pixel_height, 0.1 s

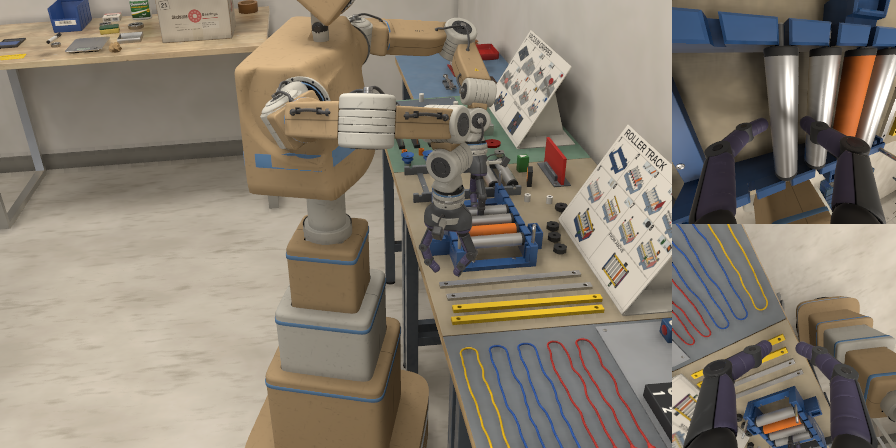R 178 810 1200, 0 100 0, -91 0 41, 27, tips 0 -22 146, 0 21 147. L 323 942 1657, 2 94 -34, 6 -34 -94, 37, tips 0 27 146, 0 -26 147. Base. Camera 995, -3 50 86, 100 5 0

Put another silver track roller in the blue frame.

R446266185500500500501t500500500 L477206064500500500501t500500500i500501500 B500500500
